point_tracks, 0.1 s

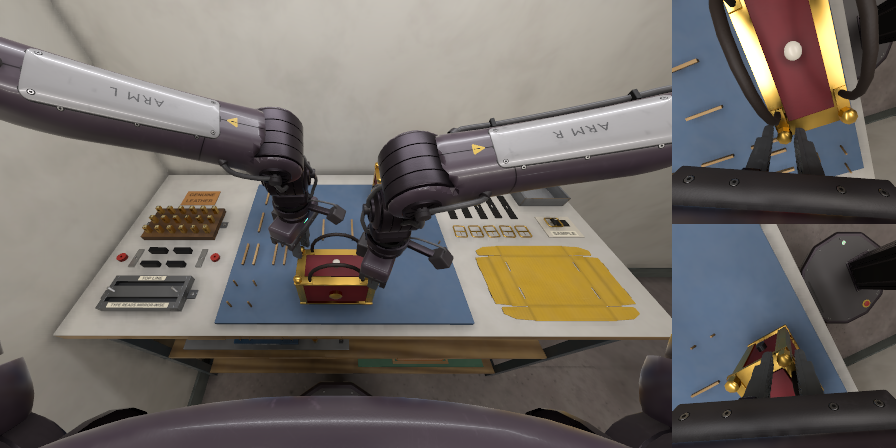R 83 110 487, 0 64 77, -42 69 -58, 24. L -80 54 536, 0 64 76, -42 69 -59, 24. Base. Head 0 50. Camera 589, 0 -64 -77
0: (384.4, 242.7, 0.395)
1: (378.2, 267.4, 0.500)
2: (371.3, 285.1, 0.474)
10: (293.1, 210.6, 0.444)
11: (295.2, 253.9, 0.523)
12: (304.9, 239.5, 0.549)
base: (0.000, 0.000, 0.000)
head: (0.001, 0.872)

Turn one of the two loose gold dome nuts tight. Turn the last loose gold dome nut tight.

0: (385.1, 240.0, 0.388)
1: (373.7, 264.8, 0.495)
2: (377.3, 284.5, 0.466)
10: (292.3, 207.0, 0.437)
11: (299.2, 252.3, 0.515)
12: (300.2, 236.4, 0.543)
